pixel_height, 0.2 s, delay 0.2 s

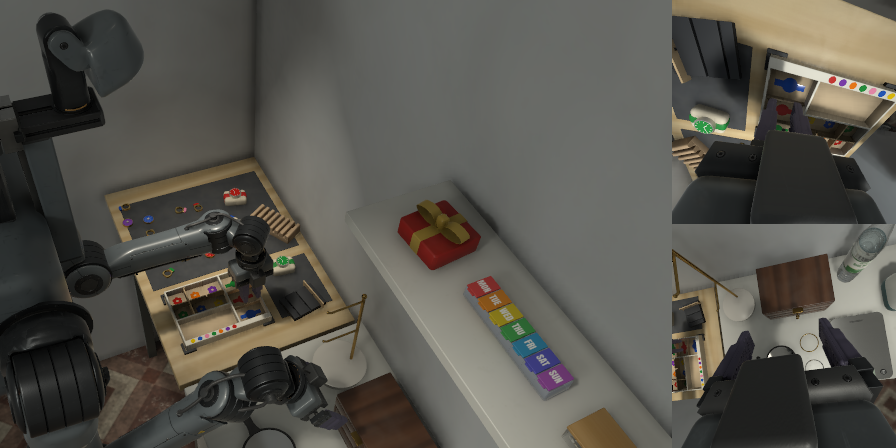R 88 1099 600, 52 81 27, 46 0 -89, 94. L -77 1321 988, -1 100 0, -85 -1 -52, 22. Base. Camera 1382, 7 73 68, 100 -10 0

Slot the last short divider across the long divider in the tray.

R324397283500500500500 L297289062500493499500 B500500500
